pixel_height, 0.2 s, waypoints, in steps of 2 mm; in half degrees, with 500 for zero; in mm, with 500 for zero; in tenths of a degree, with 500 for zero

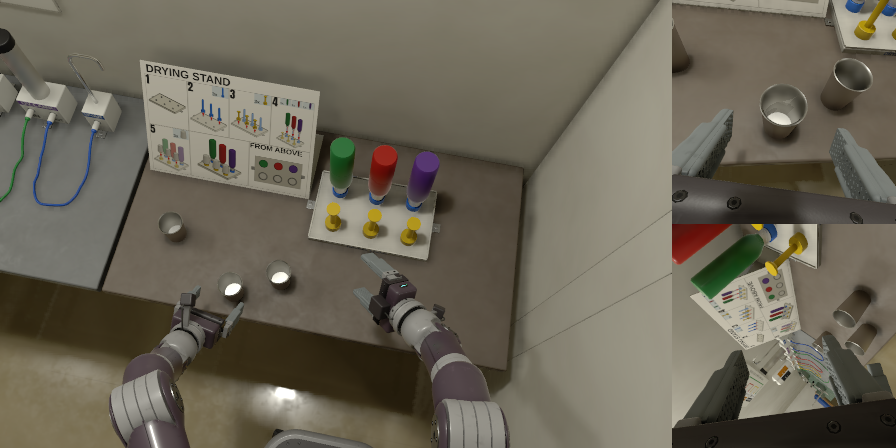R 81 1132 339, -51 49 70, -16 75 -64, 72. L -236 1282 324, 27 66 70, 93 0 -36, 94. Base. Camera 2193, 2 93 37, 100 -2 0

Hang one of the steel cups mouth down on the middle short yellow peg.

R365275530500500500500 L223294445 B500500500
